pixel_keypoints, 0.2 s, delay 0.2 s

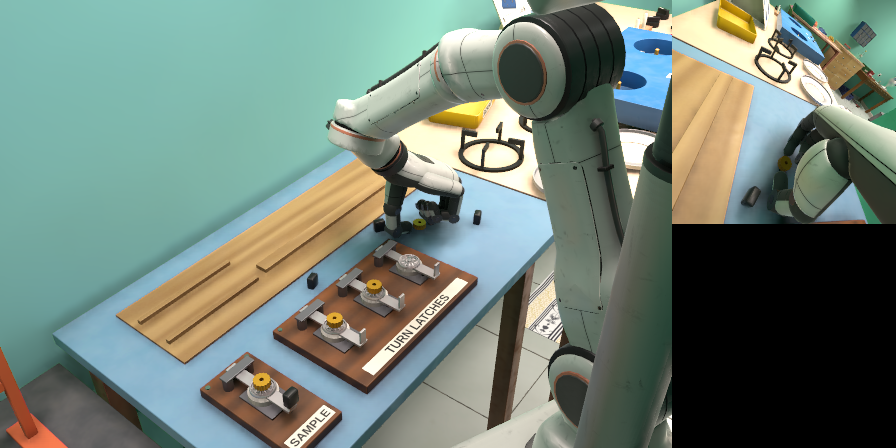R 153 10 1264, 4 82 58, 88 -31 37, 17, tips 24 39 154, 24 94 156, 9 62 106, -14 57 94, -30 55 84. Base. Camera 736, -4 -82 -57

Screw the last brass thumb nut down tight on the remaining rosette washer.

R584424500576511501588504499t500505500i501493500m500500500r500500500l500500500 B500500500
